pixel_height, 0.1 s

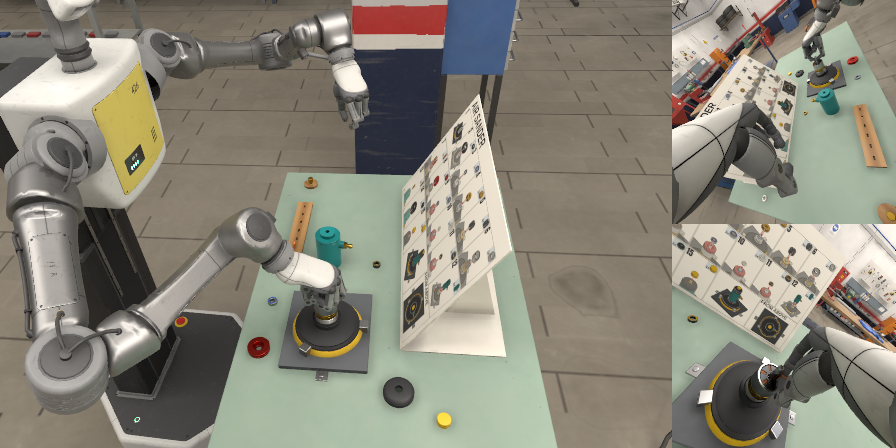R -58 801 668, 6 100 0, 98 -6 -17, 0, tips 18 43 122, 19 59 124, 7 49 68, -11 46 61. L 3 676 1146, 0 100 0, -42 0 91, 14, tips 16 -29 122, 18 -72 124, 7 -47 80, -11 -43 72. Base. Camera 910, -3 66 75, 100 4 0

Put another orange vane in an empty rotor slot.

Rt500499500i500501500m500500500r500500500 L348123234500500500499t500500500i500500500m500500500r500500500 B500500500
